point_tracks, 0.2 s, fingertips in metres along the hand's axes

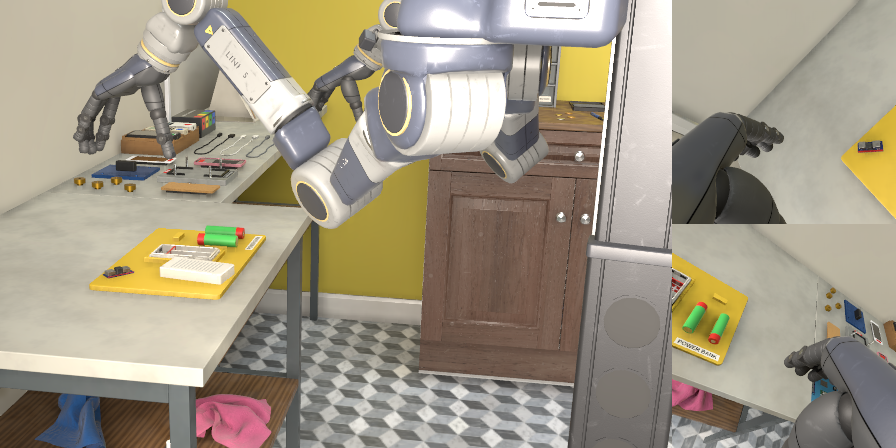R -4 -170 1603, -2 96 28, -94 -11 32, 96, tips 15 -12 123, 21 106 124, 4 106 125, -13 107 122, -28 104 102. L -288 -109 1252, -2 96 28, 94 11 -32, 96, tips 15 12 123, 21 -106 124, 4 -106 125, -13 -107 122, -28 -104 102. Base. Camera 489, 2 -96 -28
0: (334.3, 61.8, 1.570)
1: (363.5, 131.4, 1.584)
2: (303.2, 126.4, 1.621)
3 thumb: (0.015, -0.012, 0.123)
4 index: (0.021, 0.106, 0.124)
5 middle: (0.004, 0.106, 0.125)
6 ring: (-0.013, 0.107, 0.122)
7 little: (-0.028, 0.104, 0.102)
10: (127.3, 60.1, 1.219)
11: (167.2, 149.6, 1.233)
12: (96.0, 142.6, 1.270)
13 thumb: (0.015, 0.012, 0.123)
14 index: (0.021, -0.106, 0.124)
15 middle: (0.004, -0.106, 0.125)
16 ring: (-0.013, -0.107, 0.122)
17 little: (-0.028, -0.104, 0.102)
base: (0.000, 0.000, 0.000)

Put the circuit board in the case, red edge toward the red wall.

0: (334.6, 61.5, 1.569)
1: (363.9, 131.1, 1.584)
2: (303.6, 126.2, 1.621)
10: (127.4, 60.0, 1.218)
11: (167.3, 149.5, 1.233)
12: (96.0, 142.6, 1.270)
base: (0.047, -0.023, 0.021)
